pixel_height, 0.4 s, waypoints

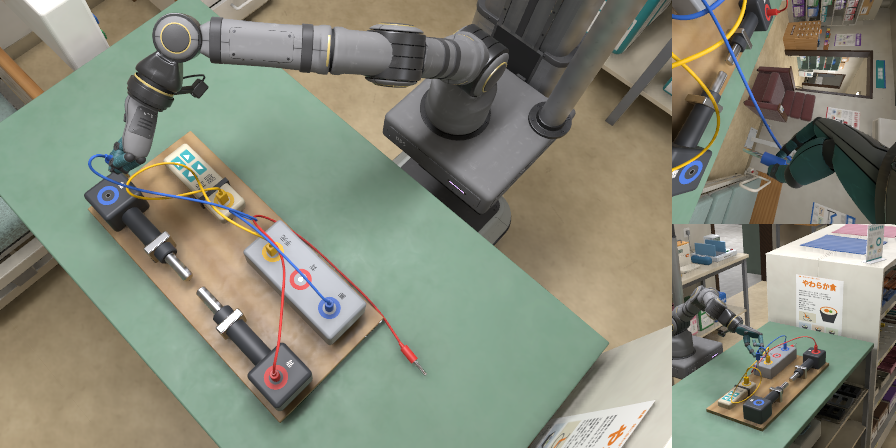R -328 756 426, -72 69 -7, 7 -3 -100, 3, tips 13 29 104, 13 50 105, 6 38 53. Base. Camera 996, 1 92 39, 100 -1 0

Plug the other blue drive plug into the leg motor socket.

R093171172502497515497t502515495i503485495m500500500 B500500500
